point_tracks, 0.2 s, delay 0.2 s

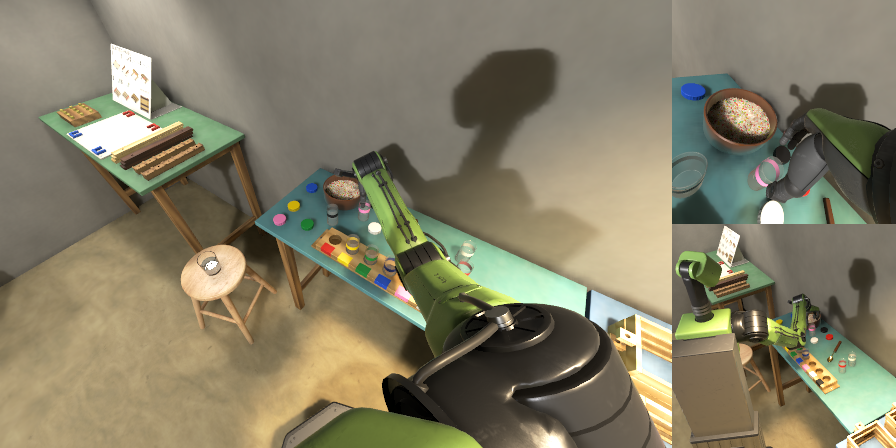R 100 -93 870, 0 65 76, 30 -72 62, 61, tips 15 8 125, 24 84 126, 6 85 125, -10 40 66. Base. Head -30 49. Camera 702, 0 -66 -75
0: (368.2, 165.9, 0.779)
1: (361.9, 203.4, 0.845)
2: (367.4, 187.5, 0.895)
3: (0.015, 0.008, 0.125)
4: (0.024, 0.084, 0.126)
5: (0.006, 0.085, 0.125)
6: (-0.010, 0.040, 0.066)
base: (0.000, 0.000, 0.000)
head: (-0.525, 0.855)

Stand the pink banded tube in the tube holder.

0: (367.2, 178.0, 0.815)
1: (361.9, 212.1, 0.883)
2: (365.8, 198.2, 0.928)
3: (0.015, 0.013, 0.125)
4: (0.024, 0.077, 0.126)
5: (0.006, 0.077, 0.125)
6: (-0.010, 0.040, 0.065)
head: (-0.523, 0.855)
